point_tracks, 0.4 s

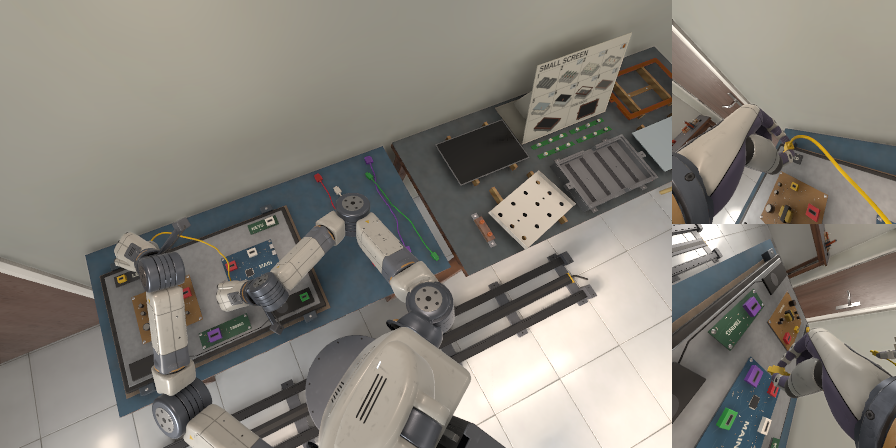R -286 196 1025, -19 -9 98, -92 36 -15, 3, tips 18 34 124, 17 58 126, 6 45 63, -10 43 56, -22 42 51. L -470 59 896, -18 12 98, 89 45 11, 3, tips 15 -34 124, 16 -59 125, 7 -45 63, -10 -43 56, -22 -42 51. Base. Camera 1166, 4 -36 -93
0: (231.4, 304.1, 0.907)
1: (239.0, 289.7, 1.026)
2: (231.4, 292.7, 1.023)
3: (0.018, 0.034, 0.124)
4: (0.017, 0.058, 0.126)
5: (0.006, 0.045, 0.063)
6: (-0.010, 0.043, 0.056)
7: (-0.022, 0.042, 0.051)
10: (129.4, 243.3, 0.778)
11: (151.7, 248.4, 0.897)
12: (143.2, 244.4, 0.894)
13: (0.015, -0.034, 0.124)
14: (0.016, -0.059, 0.125)
15: (0.007, -0.045, 0.063)
16: (-0.010, -0.043, 0.056)
17: (-0.022, -0.042, 0.051)
base: (0.000, 0.000, 0.000)

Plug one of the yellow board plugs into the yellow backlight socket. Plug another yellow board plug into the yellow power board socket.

0: (207.4, 289.7, 0.923)
1: (214.1, 273.9, 1.039)
2: (207.3, 276.4, 1.036)
3: (0.019, 0.047, 0.120)
4: (0.019, 0.045, 0.121)
5: (0.006, 0.045, 0.062)
6: (-0.011, 0.044, 0.055)
10: (115.4, 258.0, 0.813)
11: (137.9, 255.5, 0.933)
12: (129.5, 254.0, 0.929)
13: (0.016, -0.041, 0.122)
14: (0.017, -0.052, 0.122)
16: (-0.011, -0.043, 0.056)
